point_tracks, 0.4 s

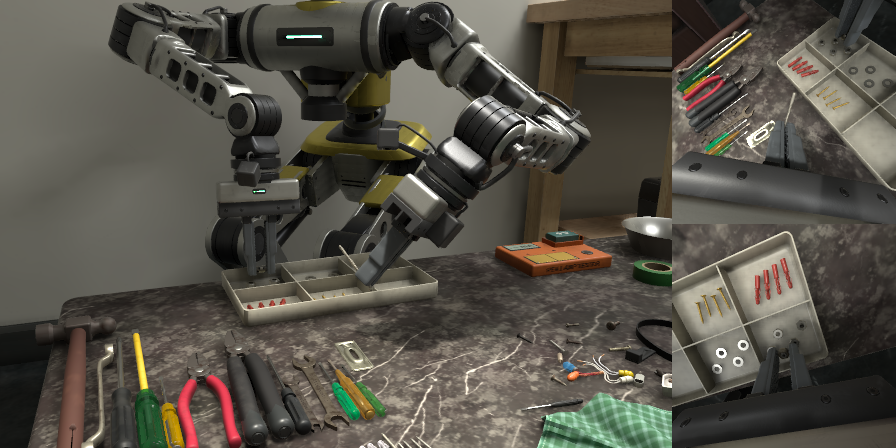R -106 59 848, 4 99 11, -97 6 -23, 15. L 39 57 695, -62 76 19, 41 10 91, 2. Camera 739, 0 -96 -27
0: (255.9, 179.8, 0.835)
1: (272.5, 263.6, 0.852)
2: (247.7, 265.5, 0.844)
10: (436.0, 192.6, 0.671)
11: (372.2, 272.5, 0.705)
12: (365.3, 272.1, 0.685)

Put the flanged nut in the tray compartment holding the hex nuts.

0: (256.0, 185.0, 0.836)
1: (277.8, 268.1, 0.855)
2: (242.5, 270.9, 0.843)
10: (436.1, 192.5, 0.672)
11: (371.7, 272.3, 0.704)
12: (365.6, 271.9, 0.686)
